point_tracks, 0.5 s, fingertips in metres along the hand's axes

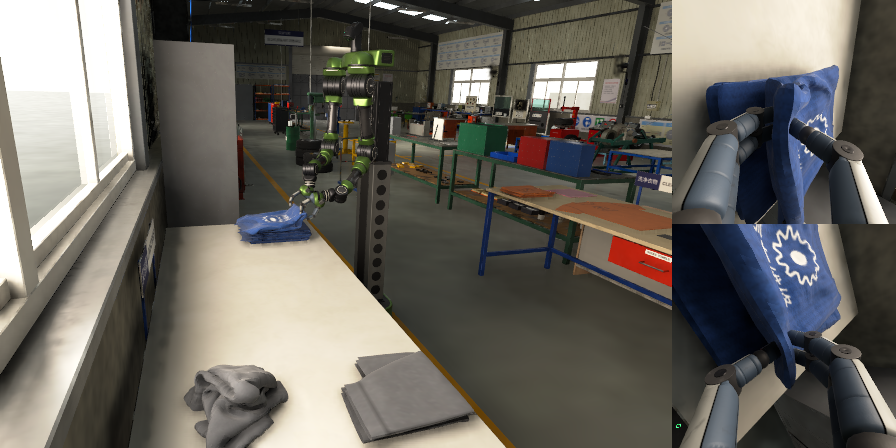R -240 -97 2501, -66 73 -18, -72 -68 -13, 3, tips 0 -10 142, 12 10 145, -12 11 145. L -173 -43 2325, -68 73 -11, -68 -68 -29, 3, tips 0 9 142, 12 -10 145, -12 -12 145. Base. Camera 746, 3 -96 -28
0: (306.5, 190.3, 2.523)
1: (293.6, 207.1, 2.503)
2: (290.6, 204.2, 2.500)
3 thumb: (0.000, -0.010, 0.142)
4 index: (0.012, 0.010, 0.145)
5 middle: (-0.012, 0.011, 0.145)
10: (317.4, 198.1, 2.339)
11: (300.1, 213.2, 2.322)
12: (303.3, 216.3, 2.328)
13 thumb: (0.000, 0.009, 0.142)
14 index: (0.012, -0.010, 0.145)
15 middle: (-0.012, -0.012, 0.145)
base: (0.000, 0.000, 0.000)

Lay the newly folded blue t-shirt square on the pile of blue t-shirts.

0: (309.7, 197.8, 2.543)
1: (296.4, 213.9, 2.521)
2: (293.9, 211.4, 2.518)
3 thumb: (0.000, 0.015, 0.128)
4 index: (0.012, -0.010, 0.136)
5 middle: (-0.012, -0.011, 0.134)
10: (321.0, 206.0, 2.357)
11: (303.7, 220.8, 2.339)
12: (306.3, 223.5, 2.345)
13 thumb: (0.000, -0.014, 0.128)
14 index: (0.012, 0.009, 0.136)
15 middle: (-0.012, 0.009, 0.135)
